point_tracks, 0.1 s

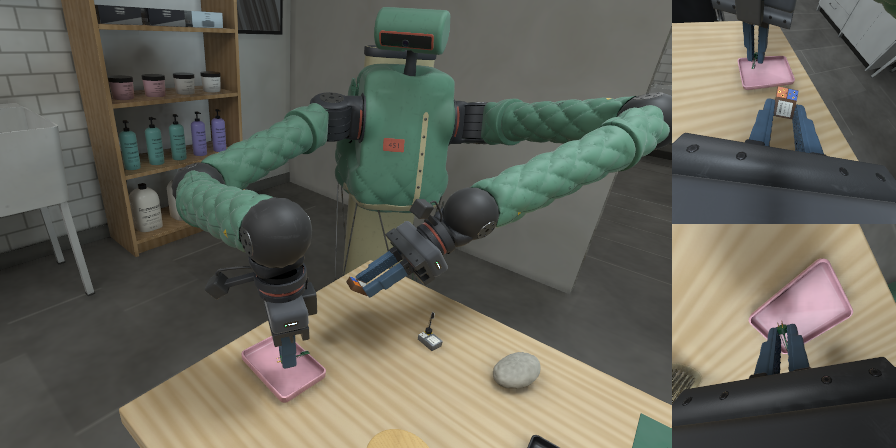R -72 194 611, 1 88 47, -30 -45 84, 10. L 53 99 686, -83 56 -2, -31 -44 84, 24. Camera 499, 6 -89 -44
0: (280.8, 288.4, 0.555)
1: (288.7, 360.9, 0.599)
2: (284.7, 346.5, 0.624)
10: (426.2, 242.1, 0.688)
11: (362.0, 275.1, 0.704)
12: (371.9, 289.7, 0.667)

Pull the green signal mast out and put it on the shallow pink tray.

0: (286.2, 302.2, 0.569)
1: (287.2, 371.2, 0.613)
2: (284.6, 361.5, 0.630)
10: (426.1, 242.1, 0.688)
11: (364.5, 278.9, 0.694)
12: (369.0, 285.6, 0.677)
